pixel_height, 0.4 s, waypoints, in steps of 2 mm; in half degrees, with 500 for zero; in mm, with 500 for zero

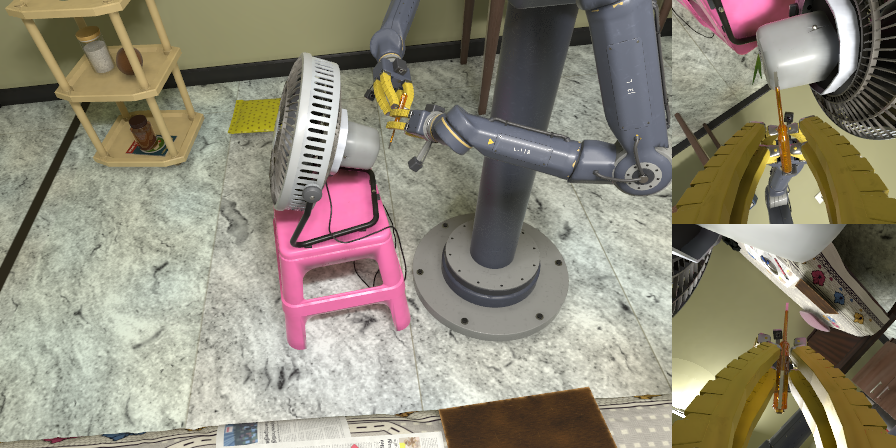R 78 811 1093, 3 21 -98, 82 55 14, 9. L 84 811 1044, -45 46 76, -82 -55 -15, 35. Camera 1589, -7 74 66, 100 10 0

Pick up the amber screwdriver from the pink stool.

R396111389500500500491 L394121382500500500499
